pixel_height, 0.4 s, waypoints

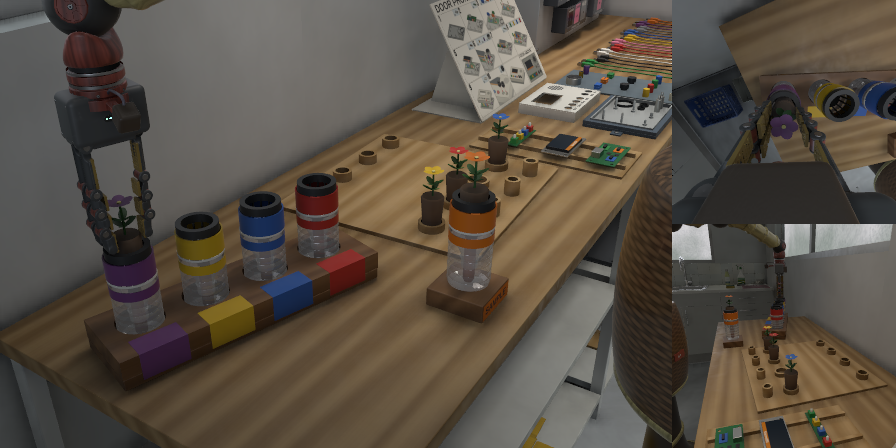R -277 424 804, 0 100 0, 79 0 62, 38. Base. Camera 614, -1 47 88, 100 3 0

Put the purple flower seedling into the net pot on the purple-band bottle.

R124229186500500500515 B500500500
